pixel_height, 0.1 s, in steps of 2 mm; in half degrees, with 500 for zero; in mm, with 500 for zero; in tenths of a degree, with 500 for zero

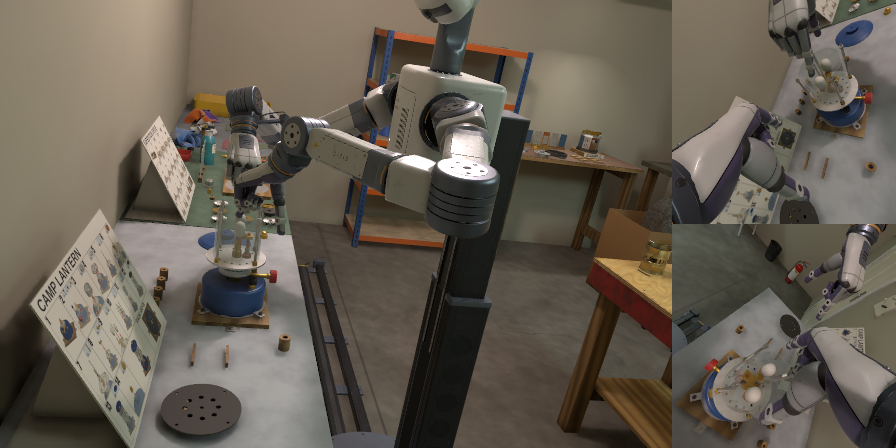R -150 421 1314, -5 100 0, 29 1 -96, 71, tips 15 -12 123, 15 104 124, 7 44 74, -10 40 67, -21 39 60. L -96 405 1107, 0 100 -1, 80 0 -60, 70, tips 16 12 123, 15 -102 125, 7 -43 74, -10 -40 66, -22 -39 60. Base. Camera 1538, 5 33 94, 99 -15 0

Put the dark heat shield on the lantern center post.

R245191561500500500499t500500500i500502500m500500500r500500501l500500500 L258219567500500500501t500500500i500497499m500500500r500500499l500500500 B500500500
